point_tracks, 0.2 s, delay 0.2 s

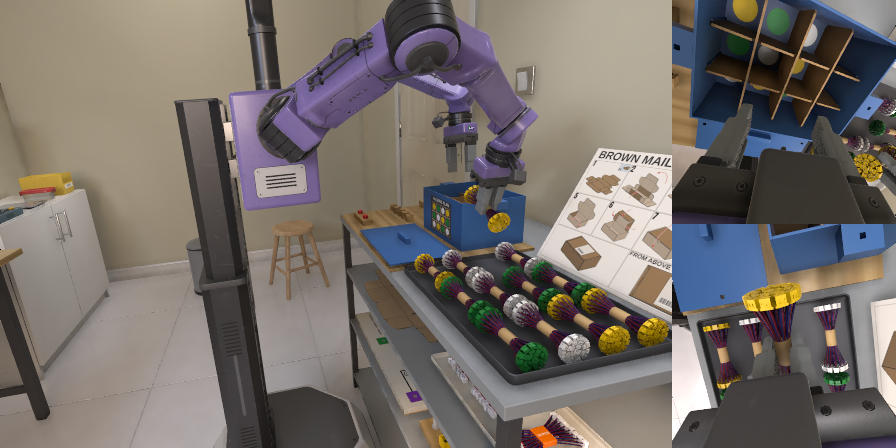R 347 -39 902, -1 79 61, 98 -12 17, 17. L 364 -163 1138, 8 99 14, 36 10 -93, 68. Base. Camera 407, -7 -96 -29
0: (499.2, 159.8, 0.828)
1: (478.0, 206.9, 0.898)
2: (492.6, 205.0, 0.905)
10: (458.8, 124.8, 1.121)
11: (470.4, 166.4, 1.097)
12: (450.5, 167.4, 1.179)
base: (0.000, 0.000, 0.000)

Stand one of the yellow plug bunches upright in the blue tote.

0: (502.0, 144.4, 0.800)
1: (473.6, 181.9, 0.898)
2: (484.8, 180.6, 0.903)
10: (453.1, 114.2, 1.070)
11: (473.5, 152.2, 1.024)
12: (446.9, 161.2, 1.096)
